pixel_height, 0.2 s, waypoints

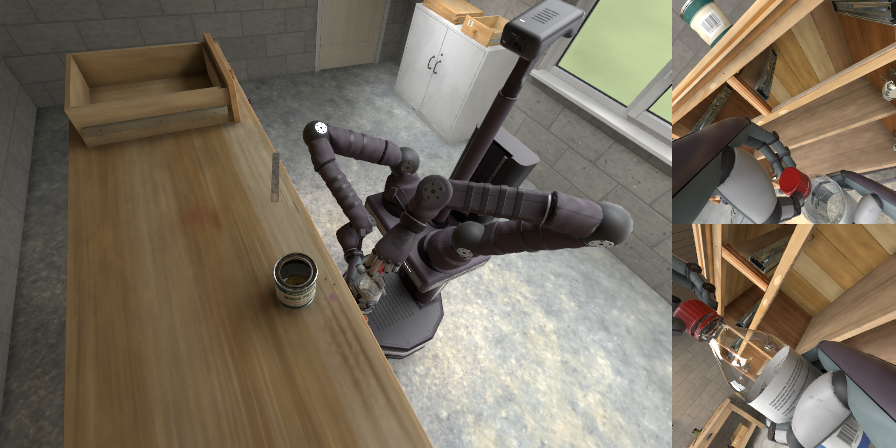R 214 866 407, 71 2 -71, -71 1 -71, 26, tips 16 23 137, 21 67 139, 4 62 139, -12 68 135, -28 83 120. L 185 717 425, -3 100 -5, 69 6 72, 25, tips 16 -20 139, 24 -62 141, 5 -60 140, -9 -37 58, -23 -36 52. Camera 973, 8 79 61, 100 -10 0

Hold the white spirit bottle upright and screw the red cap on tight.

R378295108500485501485t503523495i499482496m500495497r500497499l500498500 L377266255500548501485t500469491i497517494m500515493r500500500l500500500
